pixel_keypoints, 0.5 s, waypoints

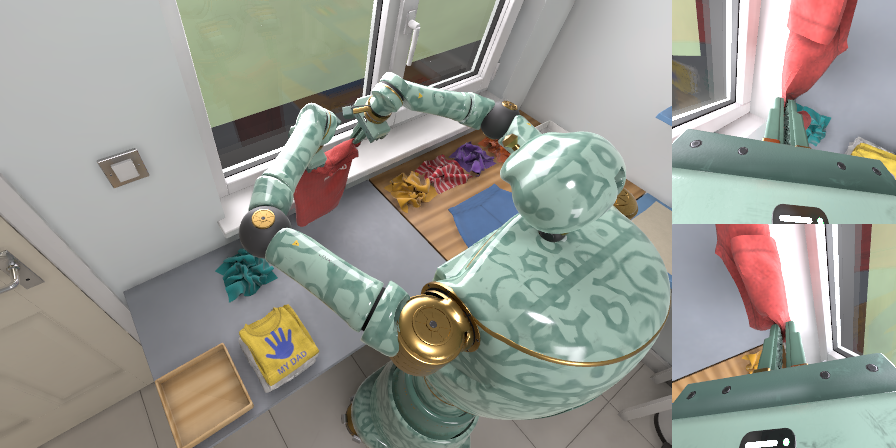R 57 -249 1044, -36 30 88, -48 -87 11, 7. L -95 -167 988, -25 24 94, 48 87 -10, 3. Base. Camera 1049, 5 -61 -79

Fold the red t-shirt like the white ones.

R541369538525405534523397534 L479417534473446530471439529 B500500500
